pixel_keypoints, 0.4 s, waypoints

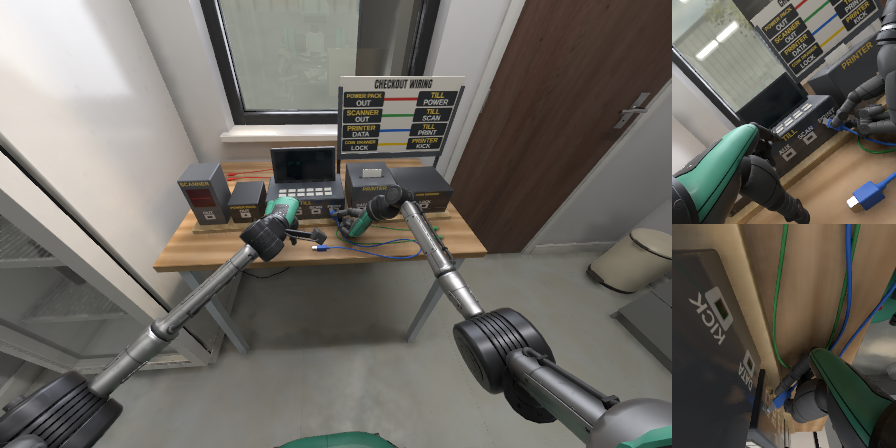R 6 -23 694, -80 -27 54, -3 91 41, 0, tips -2 38 122, 17 48 124, 6 46 62, -10 43 56, -22 42 50. L -113 -8 631, 1 31 95, -5 95 -31, 72, tips 15 12 123, 15 -106 124, 6 -44 75, -10 -40 67, -22 -39 60. Base. Head -6 34. Camera 1293, 1 -74 -67

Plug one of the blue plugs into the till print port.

R535503501501483501501492501t519518496i503486493m500499501r500500499l501500501 L450469500458516502461474498t500500500i500500500m500501500r500500500l500500500 B500500500
